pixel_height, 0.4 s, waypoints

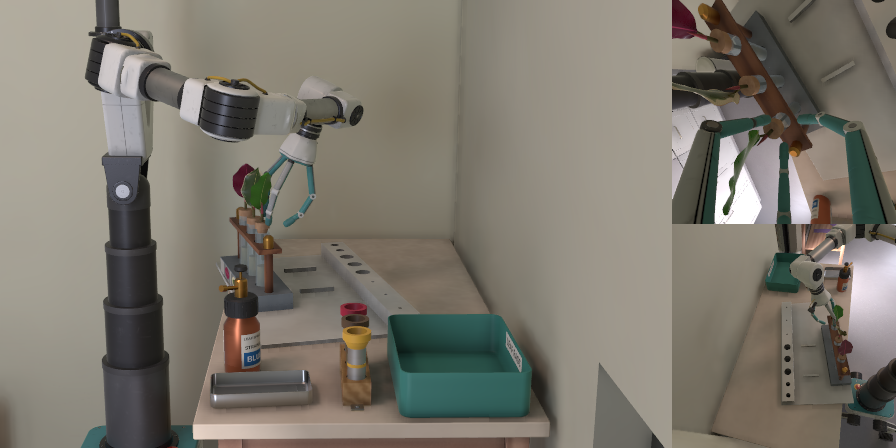R -136 506 2144, -35 94 5, 63 28 -72, 47, tips 0 -29 200, 26 15 199, -26 15 200. Base. Camera 705, 0 24 97, 100 0 0

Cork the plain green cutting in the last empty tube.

R264213208497483469499t500500500i500500500m500500500 B500500500
